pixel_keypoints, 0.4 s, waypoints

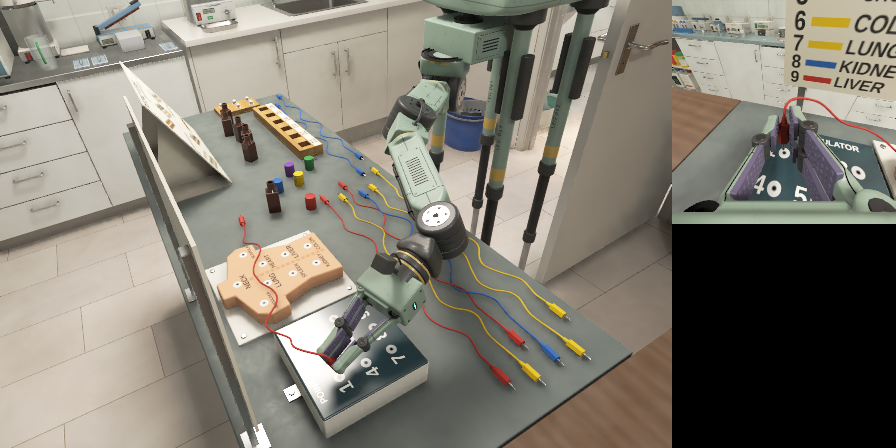R 2 182 600, -66 70 -28, -69 -42 59, 13. Base. Camera 611, -7 -79 -60

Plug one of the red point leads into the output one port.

R553600505507705508492687503
